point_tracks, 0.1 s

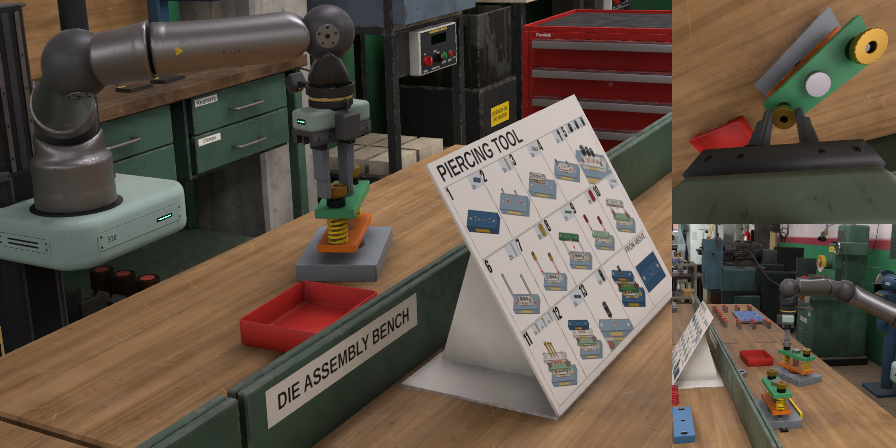R -1 -54 1628, 5 95 29, 74 -23 63, 32. Base. Camera 552, -5 -96 -29
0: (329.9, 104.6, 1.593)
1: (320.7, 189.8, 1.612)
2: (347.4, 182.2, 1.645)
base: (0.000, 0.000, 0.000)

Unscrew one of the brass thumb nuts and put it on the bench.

0: (329.9, 104.6, 1.593)
1: (317.2, 190.6, 1.609)
2: (350.8, 181.4, 1.648)
